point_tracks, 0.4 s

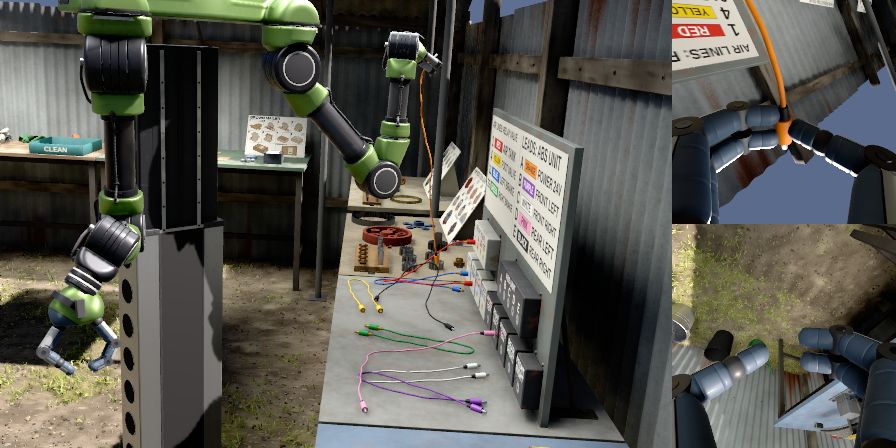R -442 261 1247, 9 100 1, 87 -8 49, 24, tips 0 -21 130, 12 20 130, -12 20 130. L 275 -463 2051, 61 18 77, -49 -68 55, 6, tips 0 12 129, 12 -12 130, -12 -11 130. Base. Camera 766, 5 -97 -24
0: (75.4, 303.9, 1.246)
1: (68.3, 374.6, 1.237)
2: (94.6, 370.0, 1.258)
3: (0.000, -0.021, 0.130)
4: (0.012, 0.020, 0.130)
5: (-0.012, 0.020, 0.130)
10: (408.6, 46.1, 1.959)
11: (428.2, 59.1, 2.058)
12: (433.3, 64.1, 2.044)
13: (0.000, 0.012, 0.129)
14: (0.012, -0.012, 0.130)
15: (-0.012, -0.011, 0.130)
base: (0.000, 0.000, 0.000)

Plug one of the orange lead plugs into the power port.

0: (75.3, 303.9, 1.246)
1: (68.2, 374.6, 1.237)
2: (94.6, 370.0, 1.258)
3: (0.000, -0.022, 0.129)
10: (408.6, 46.1, 1.959)
11: (428.8, 59.7, 2.057)
12: (432.7, 63.5, 2.046)
13: (0.000, -0.002, 0.122)
14: (0.012, 0.003, 0.119)
15: (-0.012, 0.005, 0.117)
